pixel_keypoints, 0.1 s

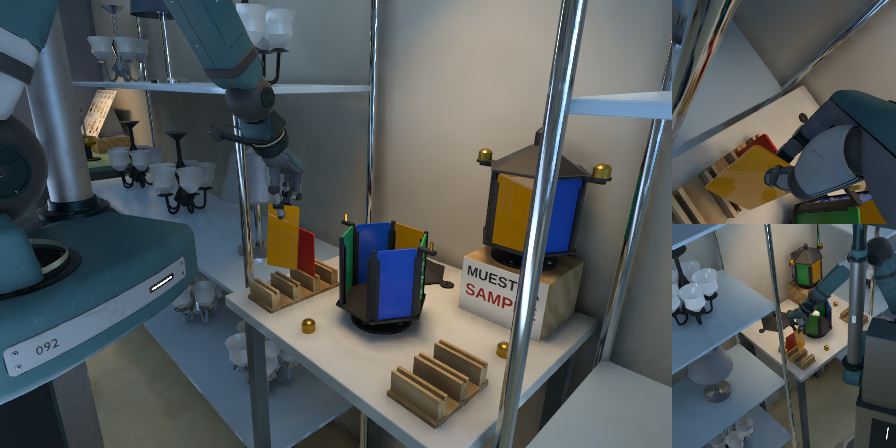R -103 -25 830, -6 96 26, 51 -19 84, 0, tips 14 40 124, 16 53 126, 6 44 65. Base. Camera 427, 0 -95 -32

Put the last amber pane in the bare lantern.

R452344468446442470453440470t502510496i502490497m500500499 B500500500
